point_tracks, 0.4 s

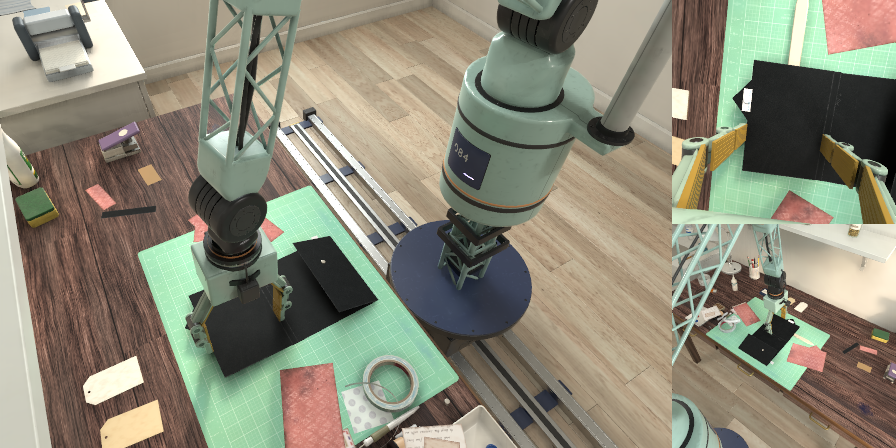R -182 203 904, -8 69 72, 86 -33 40, 138. Camera 839, 0 -66 -75
0: (238.4, 290.7, 0.817)
1: (204.1, 343.0, 0.872)
2: (279.2, 309.7, 0.935)

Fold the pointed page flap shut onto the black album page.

0: (238.0, 290.8, 0.817)
1: (201.2, 344.4, 0.870)
2: (281.6, 308.7, 0.937)
